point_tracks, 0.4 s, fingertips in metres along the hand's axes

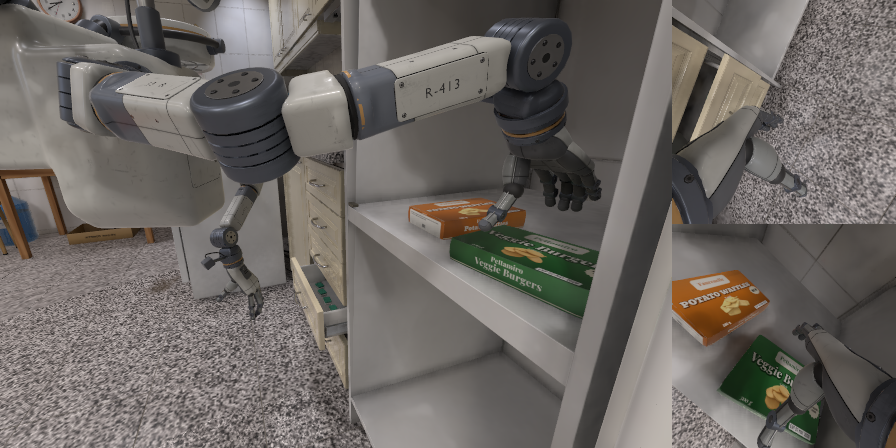R 255 -3 427, 0 93 37, 85 -19 48, 96, tips 15 -37 106, 21 130 107, 4 131 108, -12 131 105, -31 125 83. L -301 253 945, -37 85 37, -91 -42 4, 96, tips 15 12 123, 21 -106 124, 4 -106 125, -13 -107 122, -28 -104 102. Camera 959, -3 -95 -31
0: (542.1, 129.6, 0.382)
1: (495.5, 229.1, 0.398)
2: (543.3, 213.1, 0.455)
3 thumb: (0.015, -0.037, 0.106)
4 index: (0.021, 0.130, 0.107)
5 middle: (0.004, 0.131, 0.108)
6 ring: (-0.012, 0.131, 0.105)
7 little: (-0.031, 0.125, 0.083)
10: (246.5, 275.1, 0.900)
11: (219.0, 298.0, 0.947)
12: (253.1, 314.3, 0.943)
13 thumb: (0.015, 0.012, 0.123)
14 index: (0.021, -0.106, 0.124)
15 middle: (0.004, -0.106, 0.125)
16 ring: (-0.013, -0.107, 0.122)
17 little: (-0.028, -0.104, 0.102)

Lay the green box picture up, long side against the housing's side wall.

0: (554.1, 133.5, 0.370)
1: (502.3, 235.0, 0.390)
2: (557.0, 219.4, 0.438)
3 thumb: (0.015, -0.036, 0.107)
4 index: (0.021, 0.129, 0.107)
5 middle: (0.004, 0.130, 0.108)
10: (246.6, 275.0, 0.900)
11: (219.0, 297.9, 0.947)
12: (253.1, 314.3, 0.943)
